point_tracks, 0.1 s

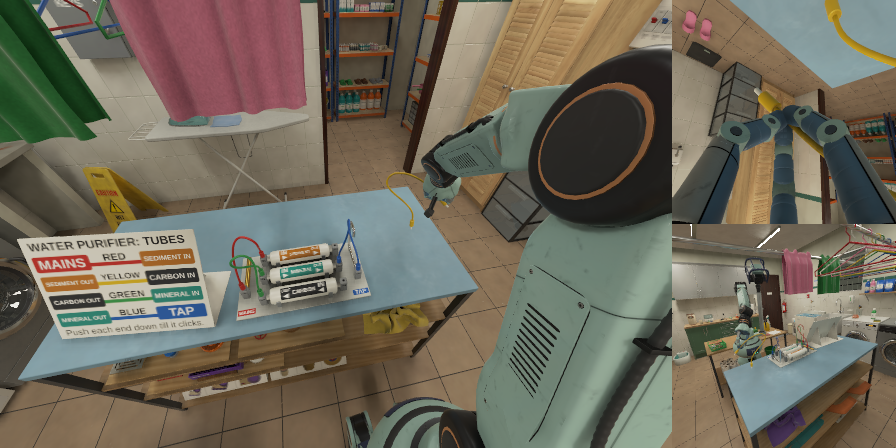R 325 -90 703, 37 19 91, -53 -76 37, 0, tips 0 -4 147, 8 1 149, -7 4 149. Base. Head -12 46. Camera 687, 0 -70 -72
0: (440.9, 180.6, 0.593)
1: (440.8, 196.6, 0.699)
2: (436.3, 192.1, 0.706)
3: (0.000, -0.004, 0.147)
4: (0.008, 0.001, 0.149)
5: (-0.007, 0.004, 0.149)
base: (0.000, 0.000, 0.000)
head: (-0.201, 0.800)

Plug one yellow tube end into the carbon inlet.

0: (442.9, 185.8, 0.577)
1: (443.8, 205.0, 0.679)
2: (436.6, 194.5, 0.693)
3: (0.000, 0.013, 0.137)
4: (-0.018, -0.011, 0.131)
5: (0.018, -0.010, 0.132)
